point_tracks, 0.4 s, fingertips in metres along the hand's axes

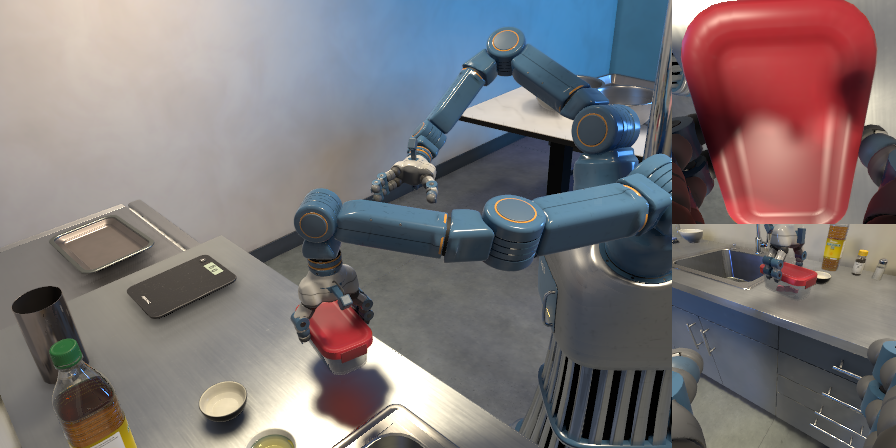R 159 -71 1351, -36 68 -64, -91 -11 40, 110, tips 0 -67 116, 15 66 117, -15 66 117. L -6 176 1054, 10 88 47, -89 29 -35, 92, tips 0 57 116, 15 -57 117, -15 -57 117. Camera 751, -10 -88 -47
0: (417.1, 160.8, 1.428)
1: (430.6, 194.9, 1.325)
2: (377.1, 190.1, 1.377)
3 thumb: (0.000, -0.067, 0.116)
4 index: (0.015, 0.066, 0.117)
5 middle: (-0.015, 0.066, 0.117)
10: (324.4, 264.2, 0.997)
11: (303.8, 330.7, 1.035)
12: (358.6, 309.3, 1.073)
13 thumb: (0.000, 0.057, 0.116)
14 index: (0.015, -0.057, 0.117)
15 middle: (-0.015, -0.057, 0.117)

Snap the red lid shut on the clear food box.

0: (417.1, 160.8, 1.428)
1: (430.7, 194.9, 1.326)
2: (377.2, 190.1, 1.377)
4 index: (0.015, 0.065, 0.117)
10: (321.6, 267.8, 1.018)
11: (308.0, 334.3, 1.050)
12: (348.0, 310.3, 1.101)
13 thumb: (0.000, 0.039, 0.116)
14 index: (0.015, -0.040, 0.118)
15 middle: (-0.015, -0.042, 0.118)
